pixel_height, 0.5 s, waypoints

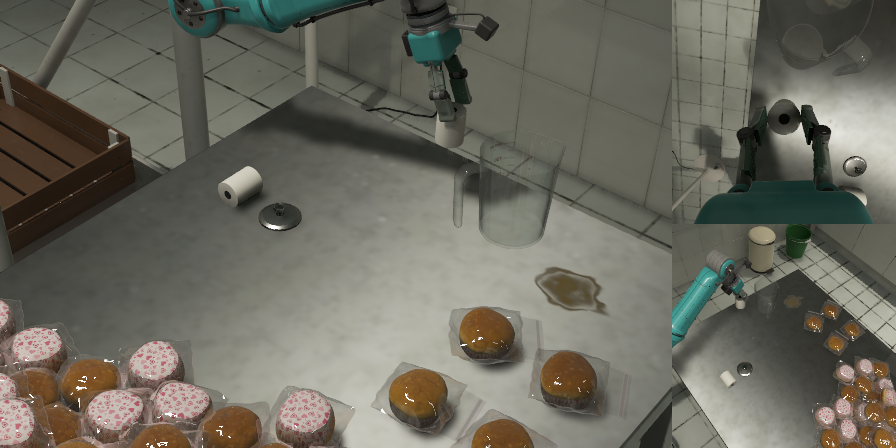R 180 930 1443, 31 94 -17, -49 0 -87, 44. Camera 1093, 0 63 78, 100 0 0

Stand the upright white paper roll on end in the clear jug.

R502084238500504500488
